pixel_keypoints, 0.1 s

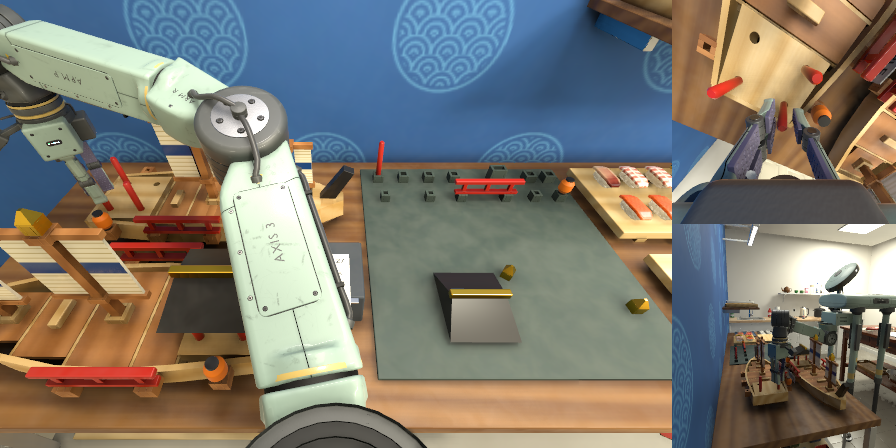R -434 -63 582, -1 68 73, 49 64 -59, 22. Base. Head 0 46. Camera 490, 0 -70 -72

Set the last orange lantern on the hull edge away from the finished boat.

R217352490
